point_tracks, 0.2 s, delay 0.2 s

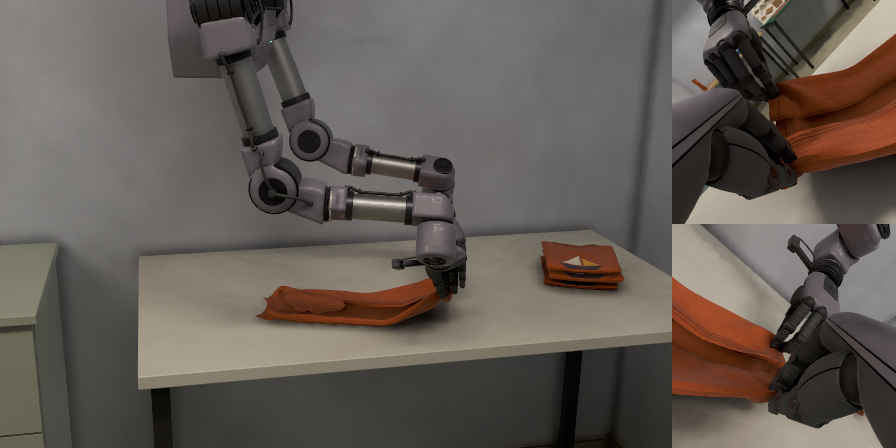R 222 140 1815, 19 82 54, 12 -57 82, 0, tips 15 42 125, 21 54 126, 5 53 127, -11 47 122, -28 48 109. L 240 121 1957, 9 99 5, 2 -5 100, 0, tips 14 -45 124, 21 -59 127, 5 -60 125, -11 -51 122, -29 -52 109. Base. Camera 730, 1 -96 -28
0: (433.7, 243.6, 1.750)
1: (441.1, 292.8, 1.807)
2: (441.3, 286.8, 1.823)
3: (0.015, 0.042, 0.125)
4: (0.021, 0.054, 0.126)
5: (0.005, 0.053, 0.127)
6: (-0.011, 0.047, 0.122)
7: (-0.028, 0.048, 0.109)
10: (437.0, 223.8, 1.951)
11: (440.9, 276.2, 1.967)
12: (441.8, 277.2, 1.947)
13: (0.014, -0.045, 0.124)
14: (0.021, -0.059, 0.127)
15: (0.005, -0.060, 0.125)
16: (-0.011, -0.051, 0.122)
17: (-0.029, -0.052, 0.109)
base: (0.000, 0.000, 0.000)

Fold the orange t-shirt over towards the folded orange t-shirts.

0: (428.4, 238.1, 1.745)
1: (438.0, 286.5, 1.804)
2: (438.2, 280.3, 1.820)
3: (0.020, 0.074, 0.109)
4: (0.020, 0.035, 0.117)
5: (0.005, 0.042, 0.121)
7: (-0.028, 0.049, 0.109)
10: (428.0, 212.3, 1.956)
11: (435.8, 264.9, 1.962)
12: (436.3, 265.1, 1.942)
13: (0.019, -0.076, 0.108)
14: (0.020, -0.038, 0.117)
15: (0.005, -0.051, 0.122)
16: (-0.011, -0.052, 0.122)
17: (-0.029, -0.053, 0.109)
